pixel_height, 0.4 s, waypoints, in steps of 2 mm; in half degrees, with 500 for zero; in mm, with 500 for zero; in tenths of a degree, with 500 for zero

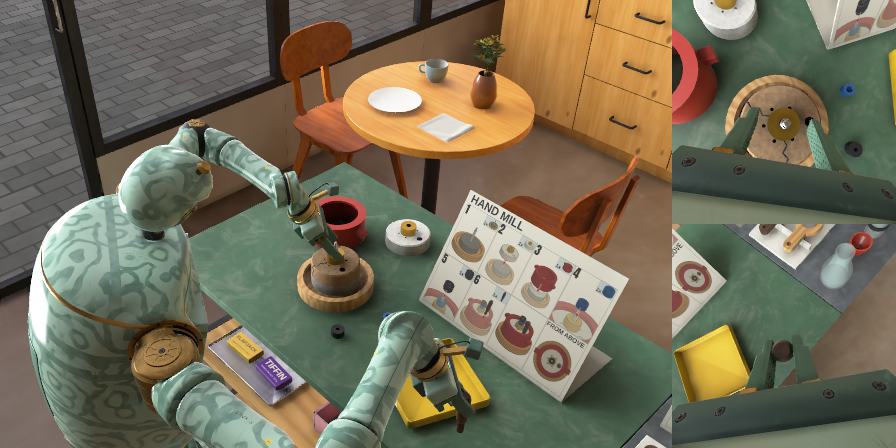R 226 1044 869, 55 83 4, 9 -1 -100, 21. L -3 1144 1432, 53 85 8, 15 1 -99, 60. Base. Camera 2034, 0 60 80, 100 0 0

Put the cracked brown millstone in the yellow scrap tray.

R464402495500500500479 L333252435501500500500 B500500500
